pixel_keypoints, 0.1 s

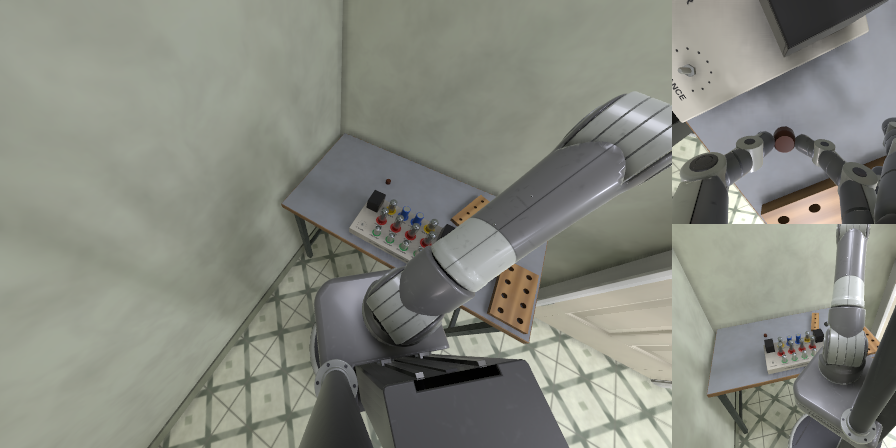R 523 166 890, 4 46 88, 87 -46 20, 22, tips 0 -23 176, 30 113 167, 0 22 178, -30 115 165. Camera 1728, 0 -48 -87

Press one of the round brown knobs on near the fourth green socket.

R640539476622558481628554477t500504499i500495504m500493498r500499501
